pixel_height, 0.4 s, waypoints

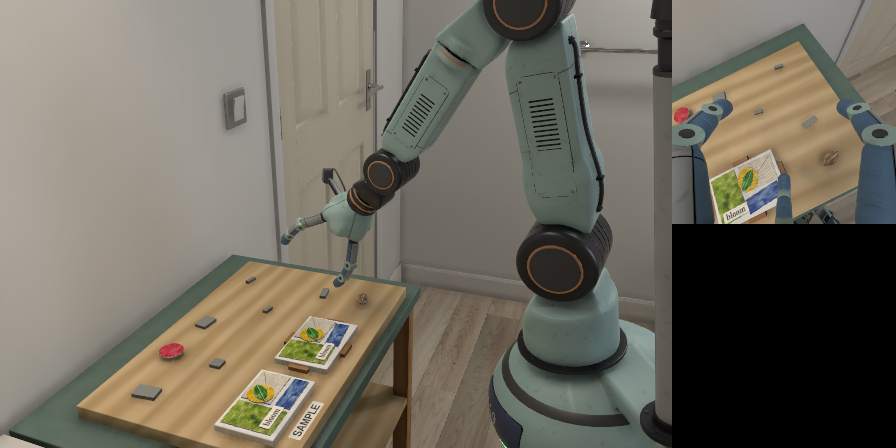R -42 524 1131, -50 76 41, 86 43 26, 129, tips 0 -71 147, 63 36 147, -63 37 147. Base. Camera 683, -1 39 92, 100 3 0

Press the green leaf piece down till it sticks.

R336222192500517500513t500490499i508504499m492504499 B500500500
